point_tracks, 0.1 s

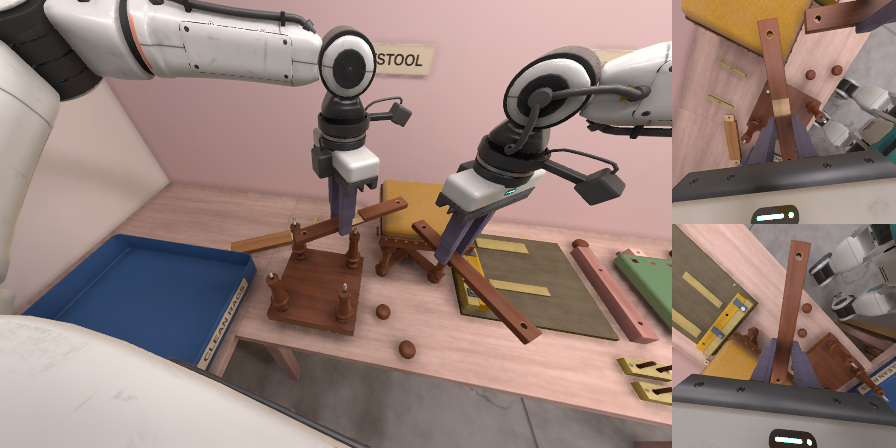R 205 50 401, 0 70 72, -91 30 -30, 27. L 10 -3 440, 0 70 71, 43 65 -63, 27. Base. Camera 1312, 0 -70 -72
0: (480.9, 199.1, 0.315)
1: (459.1, 246.5, 0.408)
2: (439.3, 255.4, 0.394)
10: (341.4, 168.0, 0.354)
11: (345.4, 229.5, 0.425)
12: (334.8, 214.1, 0.455)
base: (0.000, 0.000, 0.000)

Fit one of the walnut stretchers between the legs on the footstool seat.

0: (480.0, 199.4, 0.315)
1: (453.3, 249.2, 0.404)
2: (444.7, 253.2, 0.398)
10: (341.2, 167.9, 0.354)
11: (342.1, 224.7, 0.433)
12: (337.6, 218.2, 0.446)
base: (-0.017, 0.000, 0.093)
